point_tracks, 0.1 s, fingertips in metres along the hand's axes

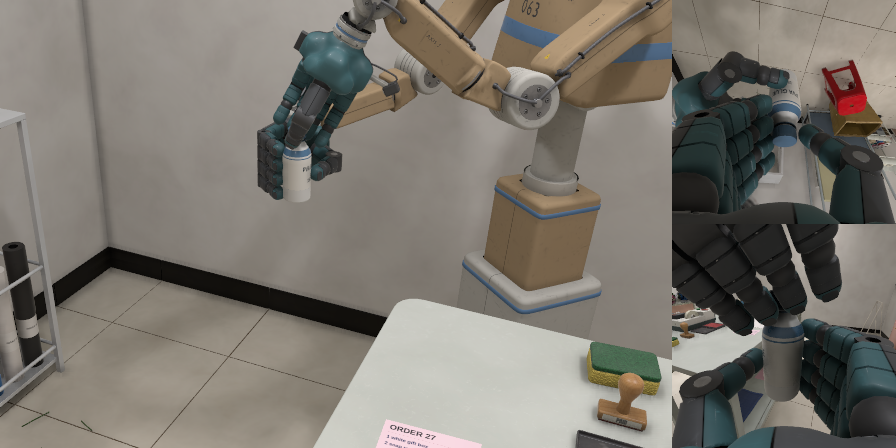R -73 -99 1255, -1 45 -89, -100 -5 -1, 43, tips 0 -37 179, 43 31 183, 14 31 183, -14 31 183, -43 31 183. L -63 -169 1205, -46 75 48, -18 45 -88, 32, tips 0 33 180, 43 -25 184, 14 -25 184, -14 -25 184, -43 -25 184. Camera 638, 5 -89 -45
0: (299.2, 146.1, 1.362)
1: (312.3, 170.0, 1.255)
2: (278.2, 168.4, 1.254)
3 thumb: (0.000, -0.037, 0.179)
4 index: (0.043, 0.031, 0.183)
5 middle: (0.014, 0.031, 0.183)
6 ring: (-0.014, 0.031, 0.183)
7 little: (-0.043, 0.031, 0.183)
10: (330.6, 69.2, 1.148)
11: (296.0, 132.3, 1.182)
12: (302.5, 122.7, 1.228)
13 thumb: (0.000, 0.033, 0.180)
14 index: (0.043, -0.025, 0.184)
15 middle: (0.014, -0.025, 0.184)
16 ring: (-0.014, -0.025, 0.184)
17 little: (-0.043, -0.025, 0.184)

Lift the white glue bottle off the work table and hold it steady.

0: (298.9, 145.8, 1.361)
1: (308.1, 169.4, 1.254)
2: (282.1, 168.3, 1.254)
3 thumb: (0.000, -0.012, 0.172)
4 index: (0.043, 0.019, 0.180)
5 middle: (0.014, 0.019, 0.180)
6 ring: (-0.014, 0.019, 0.180)
7 little: (-0.043, 0.019, 0.180)
10: (320.2, 62.5, 1.146)
11: (288.6, 129.5, 1.174)
12: (307.8, 121.8, 1.233)
13 thumb: (0.000, 0.040, 0.180)
14 index: (0.043, -0.034, 0.184)
15 middle: (0.014, -0.034, 0.184)
16 ring: (-0.014, -0.034, 0.184)
17 little: (-0.043, -0.034, 0.184)
